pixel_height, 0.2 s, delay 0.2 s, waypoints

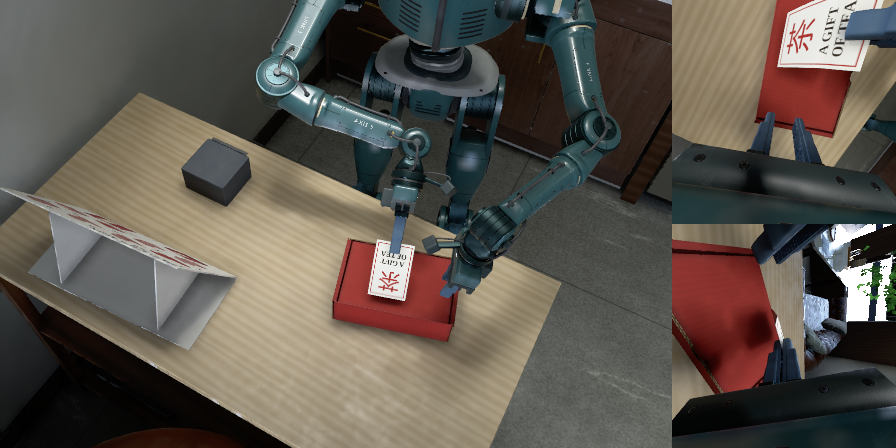R 131 1147 744, -18 56 -81, -12 -83 -55, 0. L 231 1166 672, -22 97 3, 22 2 98, 26. Base. Camera 1314, 1 82 57, 100 -1 0

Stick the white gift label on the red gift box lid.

R394251138500501500499 L447283148501500499500 B500500500
